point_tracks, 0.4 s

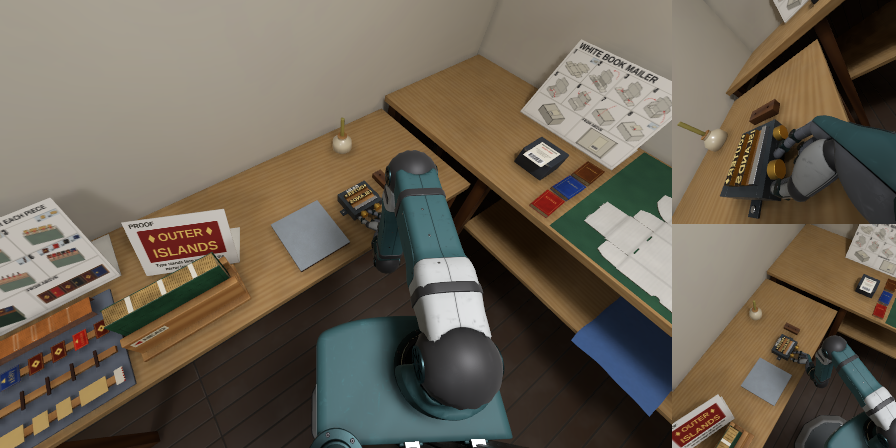R 109 -31 1068, -63 -50 59, 75 -21 62, 15, tips 6 26 125, 24 66 126, 6 45 70. Base. Head -2 58. Camera 923, 0 -53 -85
0: (389.9, 231.8, 0.996)
1: (361.9, 215.5, 1.057)
2: (368.7, 213.6, 1.078)
3: (0.006, 0.026, 0.125)
4: (0.024, 0.066, 0.126)
5: (0.006, 0.045, 0.070)
base: (0.000, 0.000, 0.000)
head: (-0.034, 1.011)

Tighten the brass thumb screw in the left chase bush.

0: (389.9, 231.8, 0.996)
1: (363.4, 215.1, 1.061)
2: (367.2, 214.0, 1.074)
3: (0.009, 0.044, 0.123)
4: (0.024, 0.048, 0.122)
